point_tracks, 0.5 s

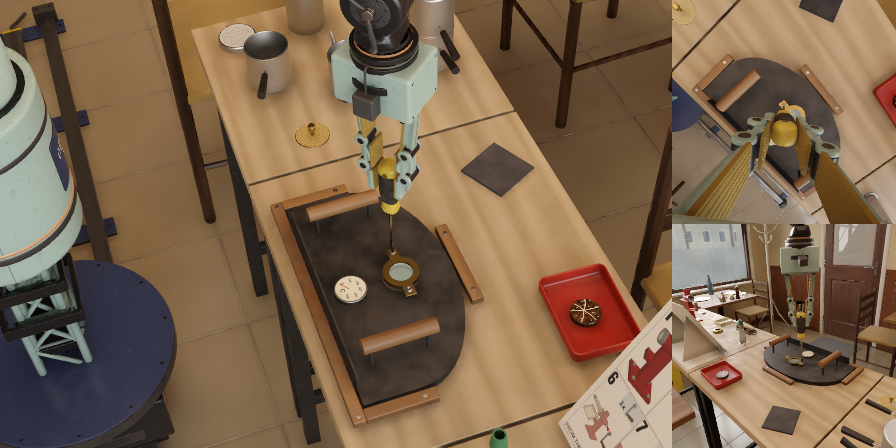R 78 -70 1620, 6 64 76, 85 36 -38, 31. Camera 1411, -6 -64 -76
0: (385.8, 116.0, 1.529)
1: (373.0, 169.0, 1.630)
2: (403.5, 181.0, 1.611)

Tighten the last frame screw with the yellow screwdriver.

0: (386.0, 117.1, 1.530)
1: (385.3, 166.1, 1.635)
2: (391.3, 185.9, 1.609)
